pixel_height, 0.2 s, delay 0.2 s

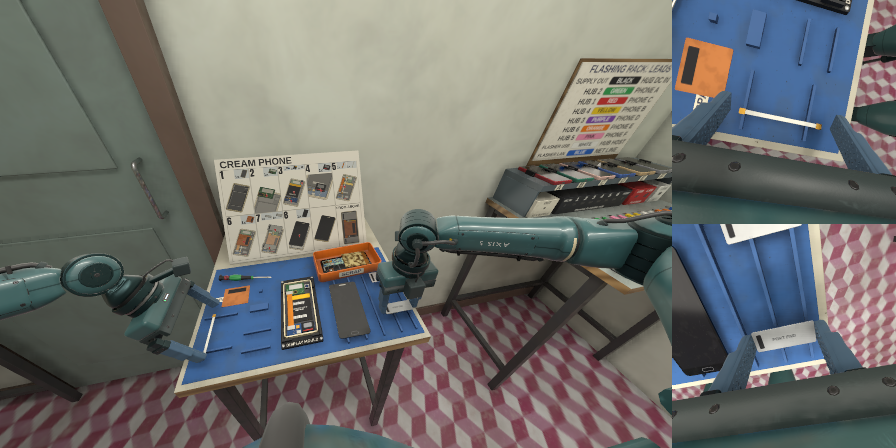R 143 445 313, 0 100 -1, 98 0 20, 65. L -269 439 255, 49 87 10, 21 0 -98, 108. Base. Camera 478, 0 58 82, 100 0 0

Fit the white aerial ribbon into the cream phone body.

R397303033500500500499 L207329027500501500500
